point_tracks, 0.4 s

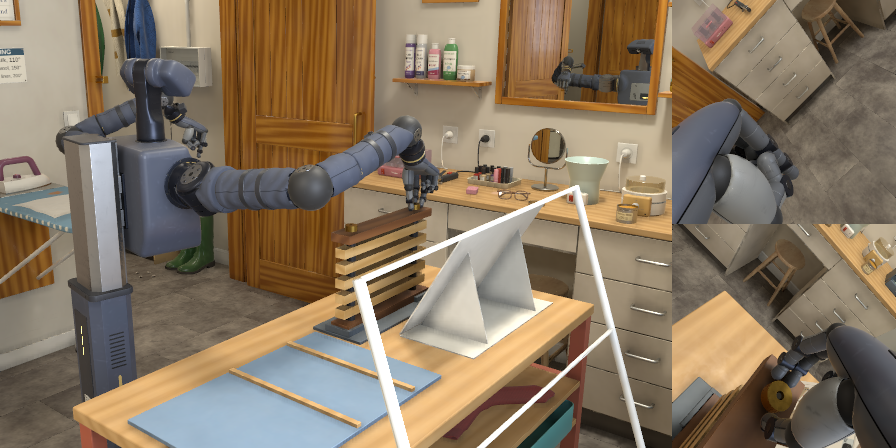R 198 -52 1833, 0 97 26, 47 -22 85, 32, tips 15 23 124, 24 70 125, 7 71 125, -10 40 66, -21 39 59. L -461 -233 2434, 2 96 28, -78 19 -59, 0, tips 21 -44 80, 17 -47 124, 6 -44 74, -10 -40 66, -22 -39 60. Base. Camera 687, 0 -97 -26
0: (415.1, 155.2, 1.802)
1: (409.6, 204.5, 1.811)
2: (417.5, 200.3, 1.855)
3: (0.015, 0.023, 0.124)
4: (0.024, 0.070, 0.125)
5: (0.007, 0.071, 0.125)
6: (-0.010, 0.040, 0.066)
7: (-0.021, 0.039, 0.059)
10: (194.4, 117.3, 2.401)
11: (194.5, 153.6, 2.428)
12: (199.9, 152.8, 2.440)
13: (0.021, -0.044, 0.080)
14: (0.017, -0.047, 0.124)
15: (0.006, -0.044, 0.074)
16: (-0.010, -0.040, 0.066)
17: (-0.022, -0.039, 0.060)
base: (0.000, 0.000, 0.000)

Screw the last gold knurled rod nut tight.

0: (415.3, 155.4, 1.803)
1: (417.0, 204.5, 1.814)
2: (411.0, 200.7, 1.854)
3: (0.015, 0.028, 0.124)
4: (0.024, 0.066, 0.125)
5: (0.007, 0.066, 0.125)
7: (-0.021, 0.040, 0.059)
10: (194.4, 117.5, 2.402)
11: (194.5, 153.7, 2.429)
12: (199.9, 152.9, 2.441)
14: (0.017, -0.049, 0.125)
15: (0.006, -0.043, 0.075)
